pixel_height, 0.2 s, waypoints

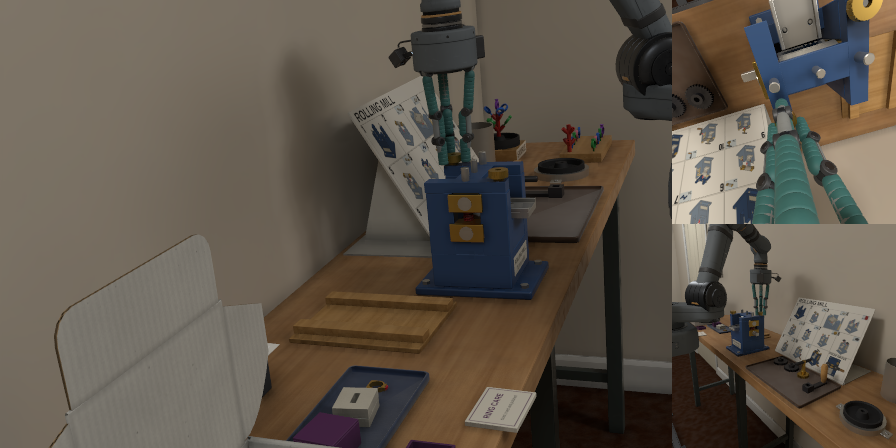R 154 312 1390, 1 100 -1, 5 -1 -100, 26. Base. Camera 511, -3 28 96, 99 12 0

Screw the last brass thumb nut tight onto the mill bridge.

R452152200500500500509 B500499500
